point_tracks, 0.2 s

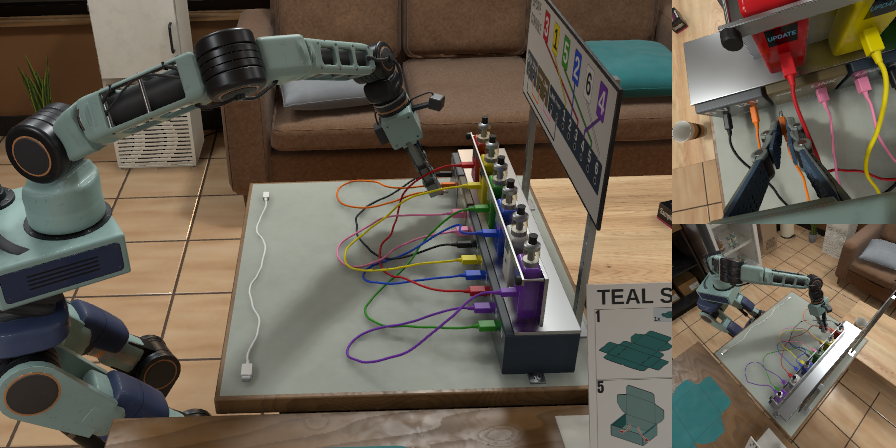R 189 -78 1613, 45 76 47, 2 52 -86, 10. Base. Camera 1623, -3 -85 -52
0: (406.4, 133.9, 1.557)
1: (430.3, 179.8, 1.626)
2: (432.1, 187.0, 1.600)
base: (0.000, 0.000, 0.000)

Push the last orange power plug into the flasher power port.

0: (412.4, 141.2, 1.546)
1: (436.8, 188.2, 1.611)
2: (438.1, 193.2, 1.593)
